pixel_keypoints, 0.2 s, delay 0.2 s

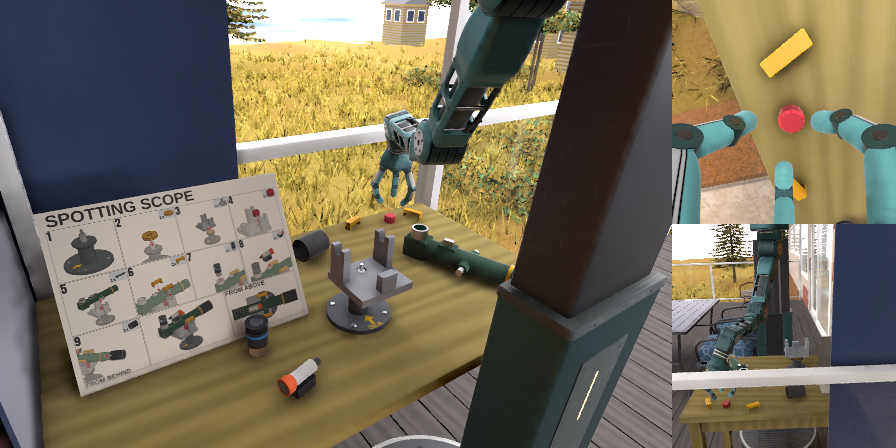R 167 -78 1291, -4 89 45, -21 43 -88, 57, tips 0 -37 153, 32 18 152, -32 19 152. Base. Camera 589, 4 -89 -46

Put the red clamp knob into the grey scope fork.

R558403501556453504553470498t500500500i500500500m500500500 B500500500
